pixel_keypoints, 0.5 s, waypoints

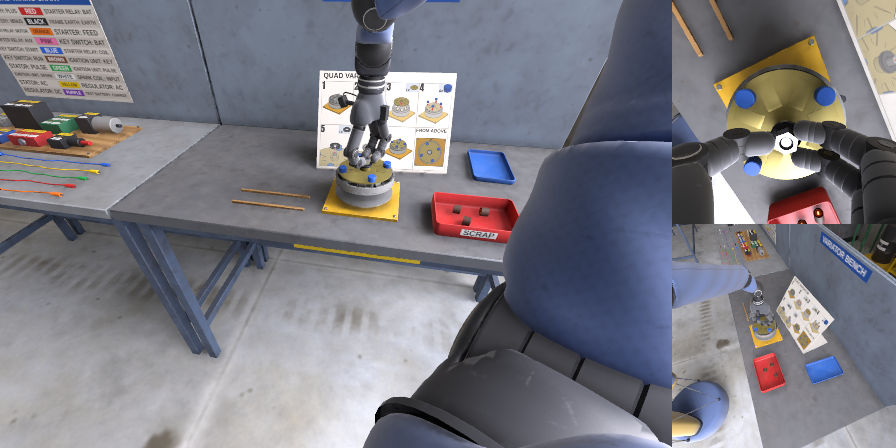R 77 -162 783, -1 77 63, 63 -49 60, 17, tips 0 -21 159, 15 19 160, -15 19 160. Base. Head -43 39. Camera 483, 0 -78 -63

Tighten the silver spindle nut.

R530338500525408509530405492t500507496i500492497m500493497 B500500500
